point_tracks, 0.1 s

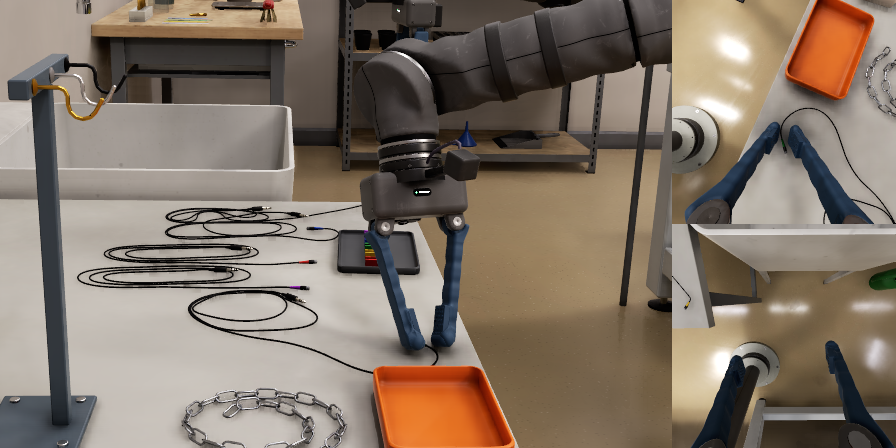R 121 -211 1677, -2 96 29, -21 -29 93, 124. L 91 110 1005, 9 99 -7, -95 7 -29, 14. Camera 1231, 2 -96 -29
0: (411.6, 22.1, 1.642)
1: (421.0, 103.4, 1.610)
2: (396.5, 88.5, 1.744)
10: (414.6, 213.5, 1.013)
11: (410.2, 335.4, 1.000)
12: (442.5, 331.9, 1.010)

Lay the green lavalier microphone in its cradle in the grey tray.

0: (411.3, 22.4, 1.642)
1: (420.8, 103.7, 1.610)
2: (396.2, 88.8, 1.744)
10: (412.8, 217.2, 1.015)
11: (409.7, 339.0, 1.001)
12: (442.0, 335.1, 1.012)
